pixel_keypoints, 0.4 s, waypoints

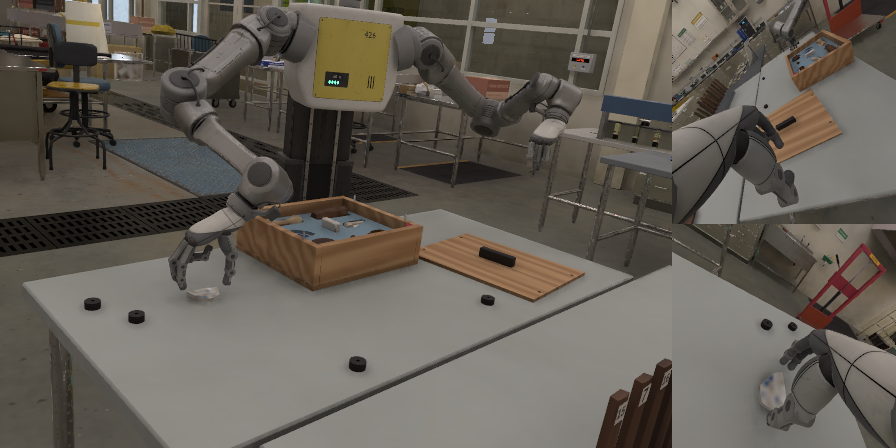R -257 111 1213, -13 95 29, -92 -1 -39, 71, tips 11 7 134, 26 95 136, 7 95 136, -11 43 71. L 560 -153 1743, -10 95 30, 57 -19 80, 23, tips 15 -24 123, 17 -78 124, 7 -47 80, -11 -43 71. Base. Camera 529, 10 -95 -30

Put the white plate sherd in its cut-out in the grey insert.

R373511505393595506344597504t500500500i500500500m500500500r500500500 L704355500698416502693419498t500500500i500500500m500500500r500500500 B500500500
